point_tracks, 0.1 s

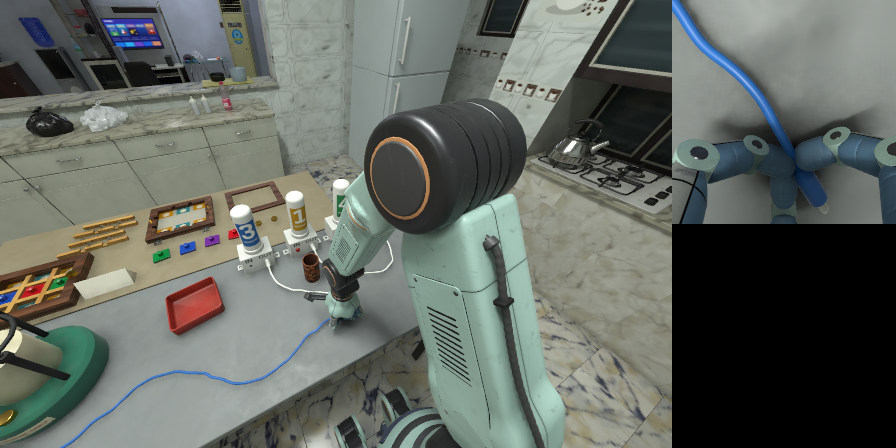R 17 284 678, 1 73 68, 55 -57 61, 2, tips 0 -1 130, 12 10 131, -9 5 129. Base. Camera 678, 0 -73 -68
0: (341.3, 296.8, 0.596)
1: (338.8, 319.9, 0.671)
2: (342.7, 313.9, 0.685)
3: (0.000, -0.001, 0.130)
4: (0.012, 0.010, 0.131)
5: (-0.009, 0.005, 0.129)
base: (0.000, 0.000, 0.000)

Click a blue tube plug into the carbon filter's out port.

0: (348.5, 288.1, 0.595)
1: (344.1, 313.8, 0.667)
2: (350.0, 304.8, 0.687)
3: (0.000, 0.017, 0.114)
4: (-0.012, -0.007, 0.108)
5: (0.011, -0.007, 0.109)
